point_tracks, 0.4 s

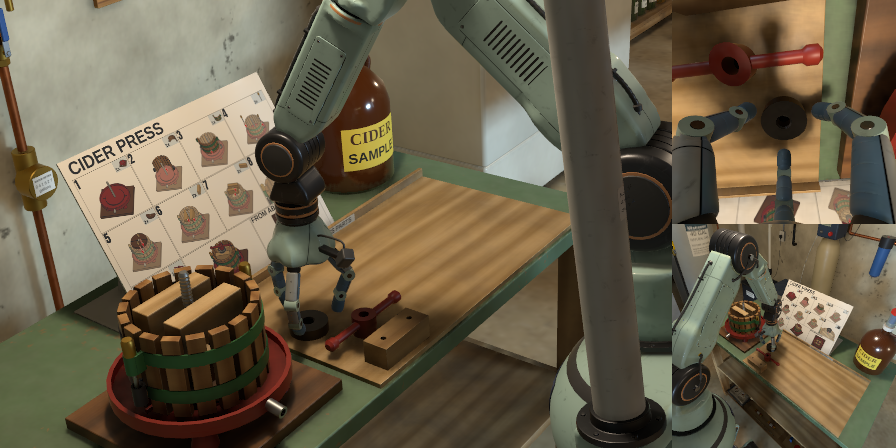R -40 122 1554, 8 88 46, -96 19 -19, 69, tips 0 -42 147, 37 21 147, -37 21 146. Base. Camera 865, -8 -88 -46
0: (298.9, 234.6, 1.499)
1: (336.7, 301.9, 1.563)
2: (277.0, 314.3, 1.546)
3: (0.000, -0.042, 0.147)
4: (0.037, 0.021, 0.147)
5: (-0.037, 0.021, 0.146)
base: (0.000, 0.000, 0.000)

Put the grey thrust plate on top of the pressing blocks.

0: (299.9, 246.9, 1.508)
1: (333.2, 314.2, 1.570)
2: (282.1, 324.8, 1.556)
3: (0.000, -0.039, 0.146)
4: (0.034, 0.019, 0.146)
5: (-0.033, 0.019, 0.147)
